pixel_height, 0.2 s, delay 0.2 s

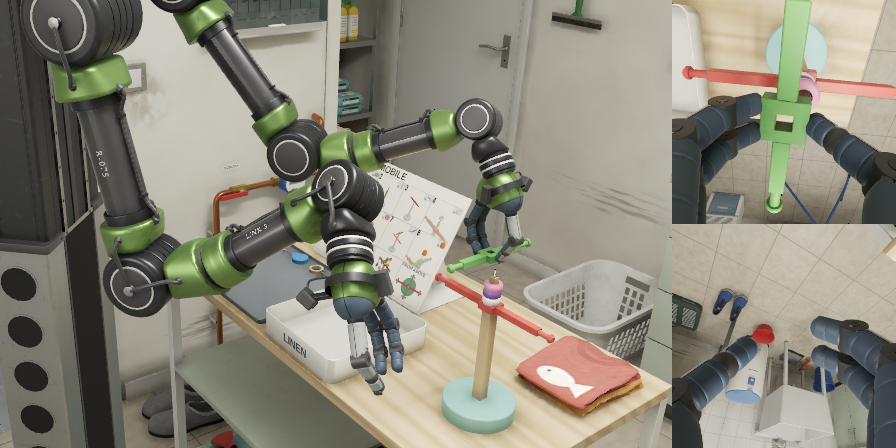R 79 588 873, 33 93 -20, 32 9 94, 38, tips 0 -28 145, 12 27 147, -12 27 146. L 302 620 1318, -2 100 3, 60 4 -80, 28, tips 0 23 145, 12 -22 147, -12 -22 147. Base. Camera 964, 1 40 92, 100 -3 0

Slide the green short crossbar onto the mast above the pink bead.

R381371376500500500499t500500500i500499500m500500500 L497256338499494499485t500479492i500519493m500518494 B500500500
